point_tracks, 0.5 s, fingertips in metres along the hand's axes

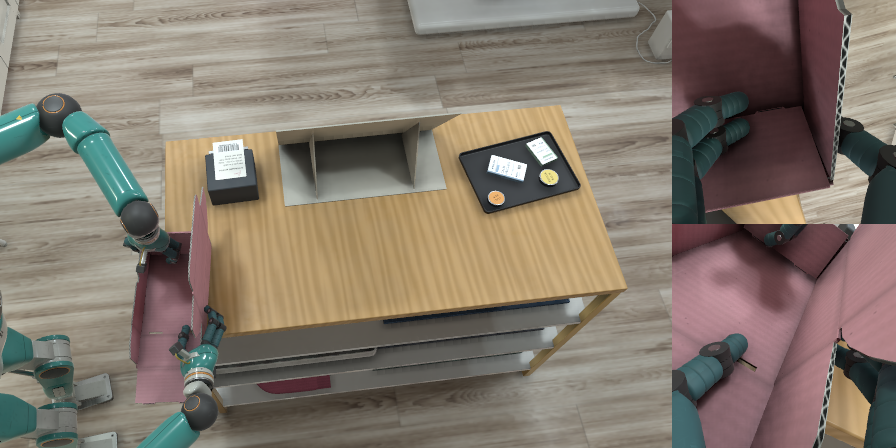R -311 222 1408, -18 -63 75, 80 -54 -26, 58, tips 0 -37 145, 12 38 147, -12 38 146. L -428 67 1479, -13 34 93, -98 -19 -7, 53, tips 0 35 145, 12 -35 147, -12 -35 147. Base. Camera 2203, 1 -47 -88
0: (197.9, 364.3, 1.318)
1: (184.5, 330.1, 1.418)
2: (210.1, 313.0, 1.398)
3 thumb: (0.000, -0.037, 0.145)
4 index: (0.012, 0.038, 0.147)
5 middle: (-0.012, 0.038, 0.146)
10: (146.9, 235.4, 1.368)
11: (139.1, 248.6, 1.477)
12: (169.8, 254.2, 1.482)
13 thumb: (0.000, 0.035, 0.145)
14 index: (0.012, -0.035, 0.147)
15 middle: (-0.012, -0.035, 0.147)
base: (0.000, 0.000, 0.000)

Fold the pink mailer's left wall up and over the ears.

0: (198.1, 365.9, 1.329)
1: (182.7, 334.5, 1.434)
2: (213.3, 313.2, 1.408)
3 thumb: (0.000, -0.056, 0.146)
4 index: (0.012, 0.036, 0.147)
10: (148.6, 236.6, 1.373)
11: (140.6, 249.3, 1.482)
12: (171.0, 251.3, 1.491)
13 thumb: (0.000, 0.034, 0.145)
14 index: (0.012, -0.034, 0.146)
15 middle: (-0.012, -0.033, 0.146)
